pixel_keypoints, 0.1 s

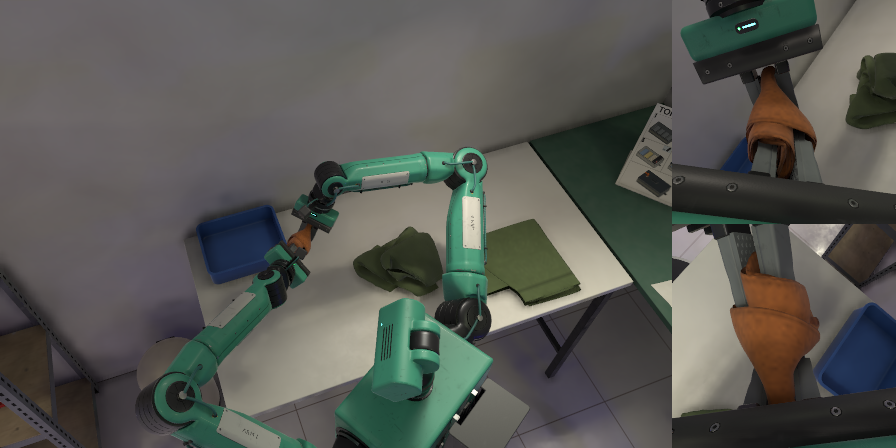R -89 46 1638, -36 76 54, -89 -46 5, 15. L -94 58 1599, 29 -46 84, 64 75 19, 12. Base. Camera 1650, -1 -60 -80

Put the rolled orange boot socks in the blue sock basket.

R482471501471526501462519501 L447568499467537499461526500
